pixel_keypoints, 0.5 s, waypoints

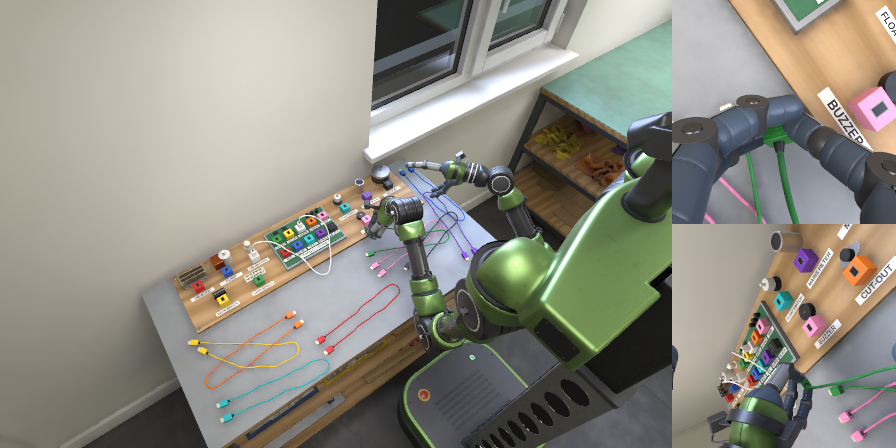R 277 -143 1325, -69 10 72, 64 54 54, 126, tips 0 -75 145, 12 74 146, -12 74 146. L 114 16 1376, -41 49 77, 12 -80 58, 0, tips 0 8 144, 12 2 142, -12 -16 148. Base. Camera 1995, -2 -61 -79

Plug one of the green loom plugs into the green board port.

R619422500t500500500i500500500m500499500 L525464471528487483529495485t500489496i500503498m500523489 B500500500
